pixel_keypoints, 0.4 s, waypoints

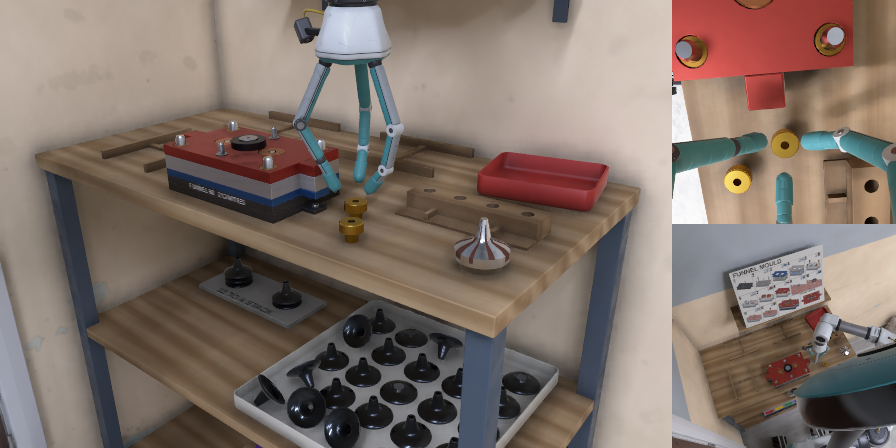R 22 -53 781, 2 92 40, 97 -12 23, 35, tips 0 -23 199, 20 12 199, -21 12 199. Base. Camera 311, -2 -92 -39

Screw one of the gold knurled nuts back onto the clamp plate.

R517320515495468513540460514t500497501i502501501m497501501 B500500500
